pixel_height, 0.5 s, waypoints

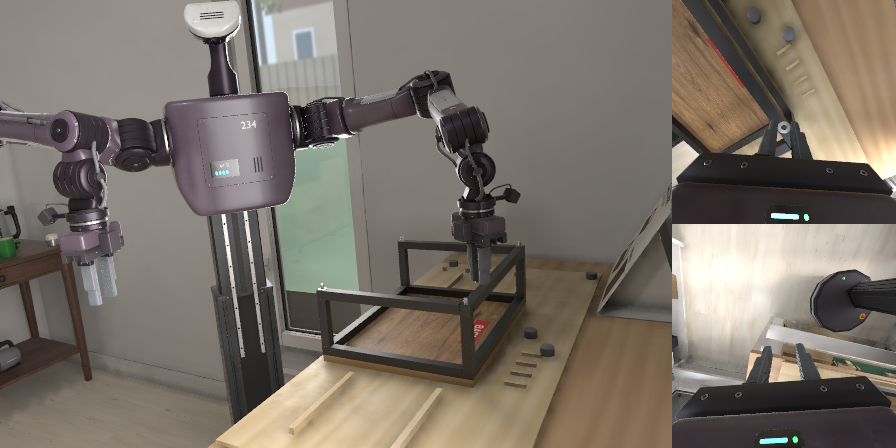R -444 290 957, 0 100 0, 22 0 98, 34. L 246 350 1046, 0 100 0, 37 0 -93, 17. Base. Camera 564, -2 21 98, 100 9 0

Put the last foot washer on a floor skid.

R102293274500500500500 L465288204500500500498 B500500500
